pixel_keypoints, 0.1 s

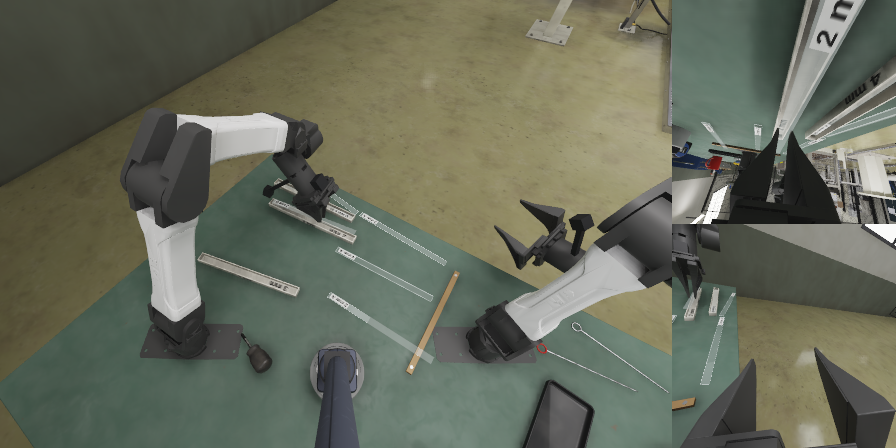R 379 -16 627, -54 -55 64, 69 -72 -4, 75. L -42 -18 741, 53 70 48, 48 -71 51, 14. Camera 1435, 0 -58 -82

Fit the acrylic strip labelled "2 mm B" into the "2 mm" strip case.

R732538500 L454436504485484499480494506
